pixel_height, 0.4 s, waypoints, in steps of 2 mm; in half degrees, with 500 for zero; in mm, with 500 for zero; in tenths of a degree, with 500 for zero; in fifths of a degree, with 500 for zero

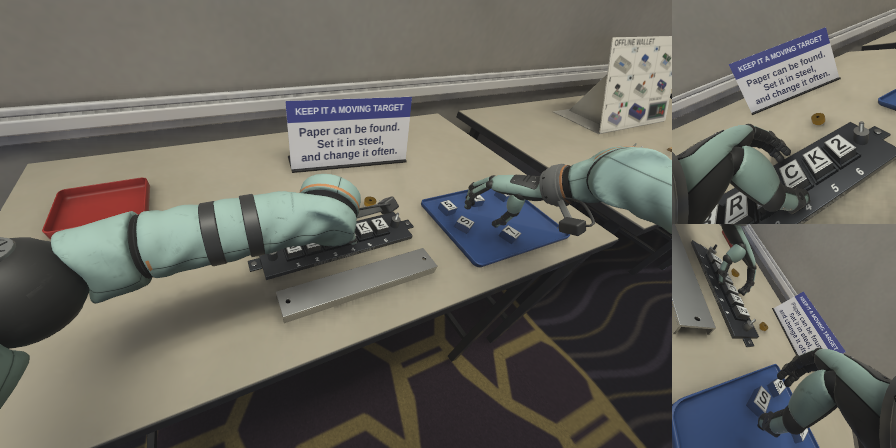R 313 351 407, -6 98 19, -69 -18 70, 45, tips 12 10 105, 20 68 105, 5 68 106. L 47 386 377, 39 91 16, 38 0 -92, 45, tips 13 -10 104, 20 -68 105, 6 -68 105. Base. Head -14 27. Camera 1220, 5 70 71, 100 -7 0

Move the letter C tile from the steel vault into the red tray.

R490209432498492497501t500500499i500500500m500500500 L345230415500500500485t500493500i500509500m500509500 B500500500 E501500
